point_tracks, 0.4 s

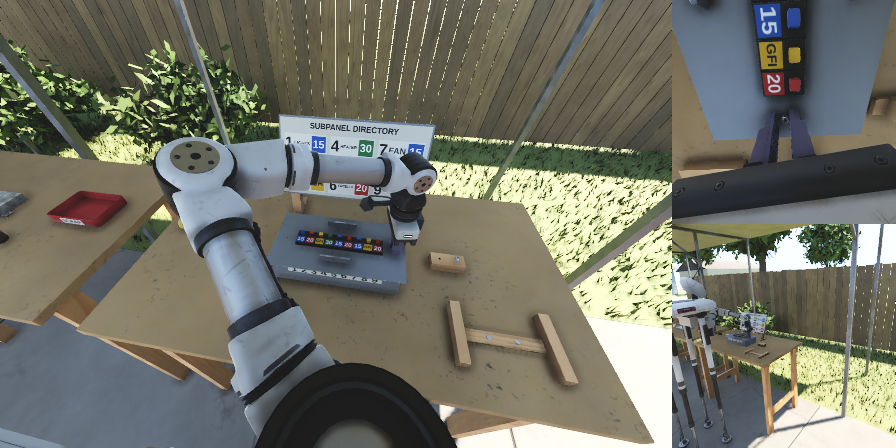R 151 60 630, 0 70 72, -1 -72 70, 15. Base. Head 10 46. Camera 585, 0 -70 -72
0: (402.8, 212.3, 0.544)
1: (394.9, 251.6, 0.618)
2: (392.5, 241.0, 0.642)
base: (0.000, 0.000, 0.000)
head: (0.180, 0.799)

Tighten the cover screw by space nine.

0: (402.9, 212.3, 0.544)
1: (394.4, 249.3, 0.623)
2: (393.1, 243.2, 0.637)
